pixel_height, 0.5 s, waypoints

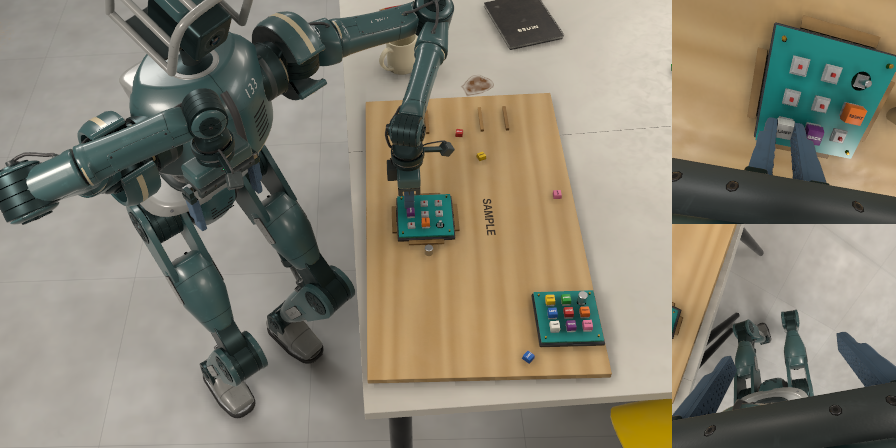R -272 1076 984, 0 100 0, -75 0 -66, 110. L 49 1400 1264, 0 100 0, -1 0 -100, 17. Base. Camera 1450, -6 76 65, 100 8 0

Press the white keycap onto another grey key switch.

R229203373500500500500 L408198049500500502515 B500500500
